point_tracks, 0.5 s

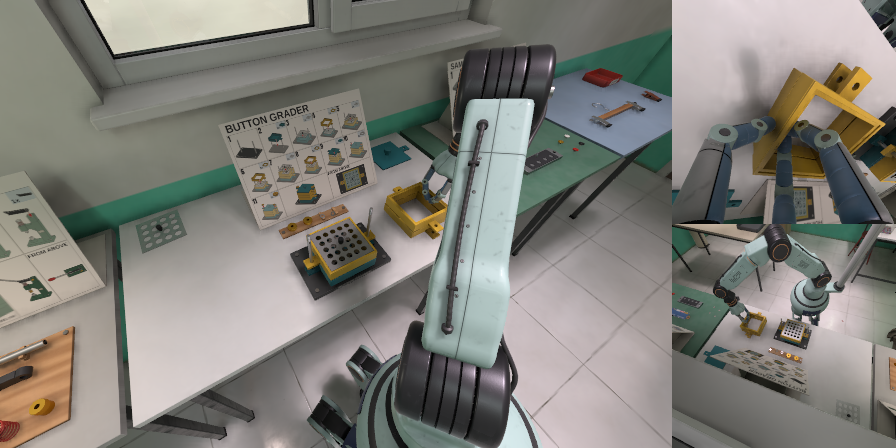R 290 -80 825, -24 72 65, -84 18 -51, 9, tips 0 -20 147, 7 4 148, -8 5 147. Base. Camera 631, 0 -64 -77
0: (451.4, 161.9, 0.747)
1: (434.2, 195.7, 0.832)
2: (427.8, 197.0, 0.817)
3: (0.000, -0.020, 0.147)
4: (0.007, 0.004, 0.148)
5: (-0.008, 0.005, 0.147)
base: (0.000, 0.000, 0.000)

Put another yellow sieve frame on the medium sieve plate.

0: (460.4, 140.4, 0.695)
1: (443.4, 178.3, 0.786)
2: (431.2, 180.2, 0.759)
3: (0.000, 0.011, 0.128)
4: (-0.029, -0.017, 0.110)
5: (0.028, -0.016, 0.112)
